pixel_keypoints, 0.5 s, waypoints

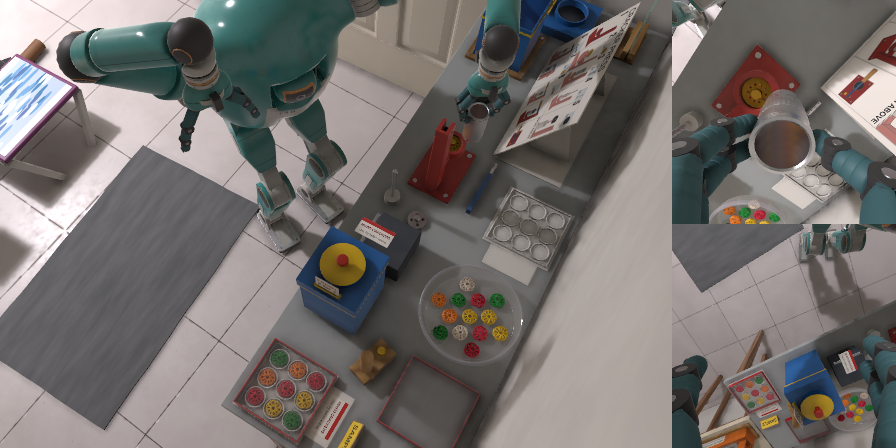R -225 -188 1202, 3 44 90, 82 -52 23, 126, tips 0 -75 146, 12 74 147, -12 74 147. L 338 -262 1473, 2 44 90, 99 -13 4, 41, tips 0 29 145, 12 -29 147, -12 -29 147. Base. Camera 1440, -2 -44 -90

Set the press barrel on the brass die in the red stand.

R370294500 L630291514631336513612342512t500484495i500513497m500513497 B500500500
